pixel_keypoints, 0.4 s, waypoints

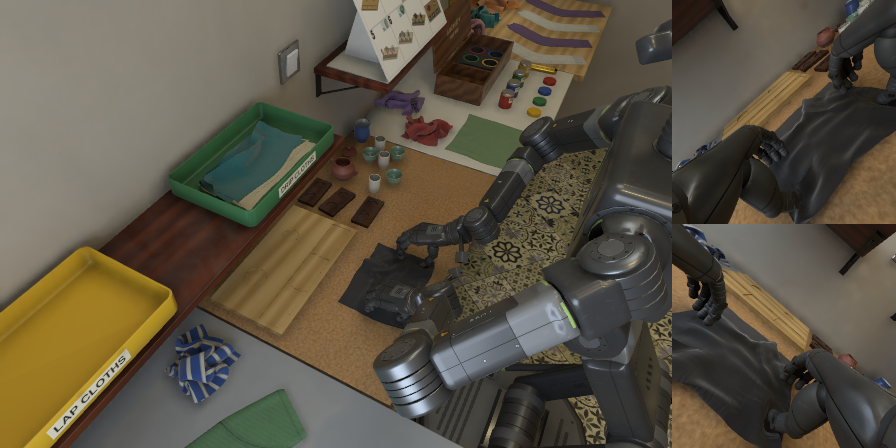R 208 94 1335, -22 63 74, -91 -41 9, 44, tips 15 19 124, 21 78 125, 4 79 125, -12 78 121, -27 80 109. L 131 209 1225, -10 59 80, 76 57 -33, 50, tips 15 -14 124, 21 -78 125, 4 -79 125, -13 -79 121, -28 -81 109. Base. Camera 1047, 0 -70 -72

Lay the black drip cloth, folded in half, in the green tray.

R586508506584557503568548505t500507499i500493499m500494499r500494500l500494500 L558587507564640500540614506t501507500i500499500m500500500r500500500l500500500 B500500500
